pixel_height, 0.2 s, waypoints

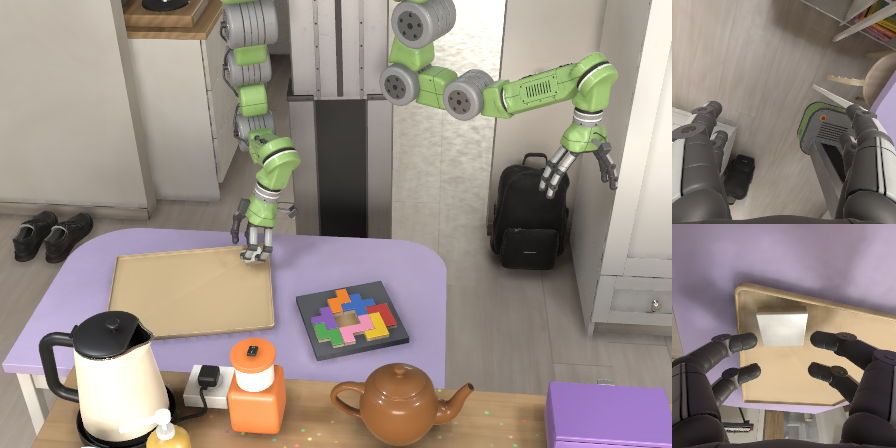R -243 1190 1608, -37 92 -14, 36 0 -93, 50, tips 18 -33 132, 18 33 132, -18 33 132, -18 -33 132. L 502 1016 1591, -1 100 -8, -97 -2 -23, 126, tips 18 74 147, 18 -74 147, -18 -74 147, -18 74 147. Base. Camera 1219, -2 57 82, 100 3 0

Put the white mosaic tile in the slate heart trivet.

R245254021500500500487t500508498i500492498m500492498r500508498 L577184204500500500500 B500500500
